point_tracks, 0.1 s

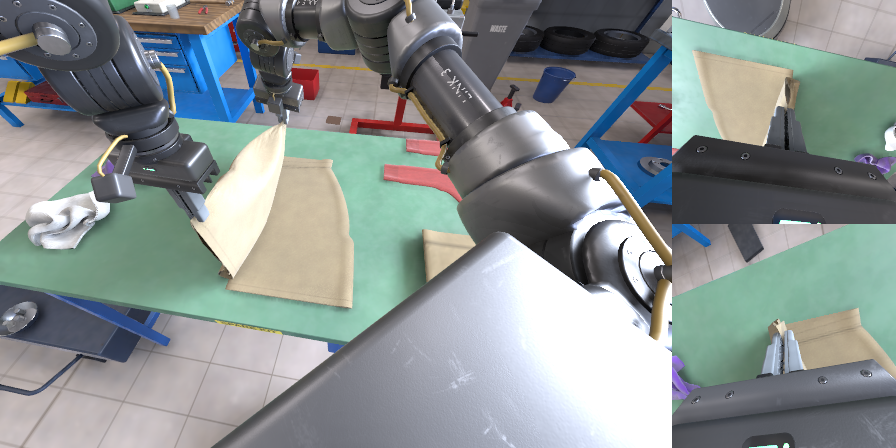R -149 -299 724, -9 24 97, 97 23 4, 4. L -218 -19 404, 0 62 79, -98 -16 12, 2. Base. Head -35 52. Camera 1339, 0 -62 -79
0: (277.0, 85.3, 0.608)
1: (278.2, 116.3, 0.724)
2: (286.5, 118.4, 0.725)
10: (154.7, 146.6, 0.310)
11: (190.2, 210.2, 0.405)
12: (203.1, 212.4, 0.403)
base: (0.000, 0.000, 0.000)
head: (-0.609, 0.906)

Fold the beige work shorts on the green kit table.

0: (266.5, 85.2, 0.610)
1: (269.2, 116.3, 0.725)
2: (276.4, 118.1, 0.726)
10: (141.2, 147.1, 0.310)
11: (180.3, 210.8, 0.405)
12: (192.4, 212.6, 0.403)
base: (-0.008, 0.000, -0.021)
